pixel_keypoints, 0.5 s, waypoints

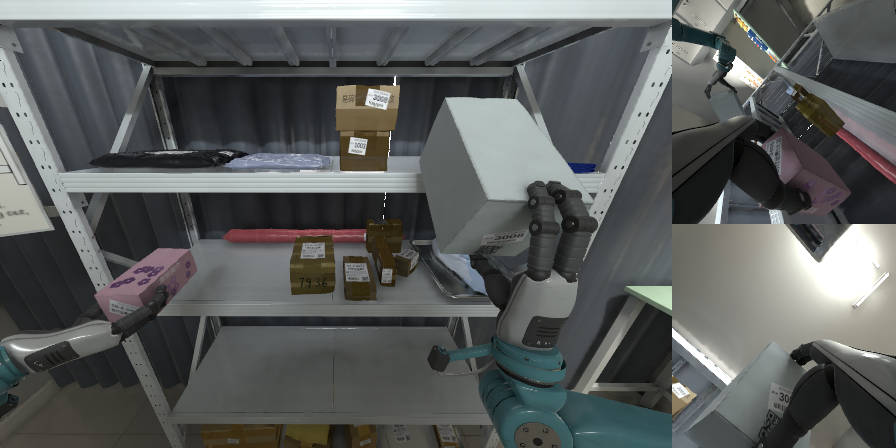R 209 1 282, 4 -84 54, 0 -54 -84, 96, tips 15 -23 117, 22 113 119, 4 113 120. L -364 132 410, 1 -45 89, -100 0 1, 69, tips 16 -6 125, 21 -89 126, 4 -90 125. Base. Head 0 22. Camera 426, 0 -93 -37

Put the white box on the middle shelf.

R758472638676439622727331718t497507502i499479506m501487503 L232703499282605499322606499t501470497i499520499m500510499 B500500500
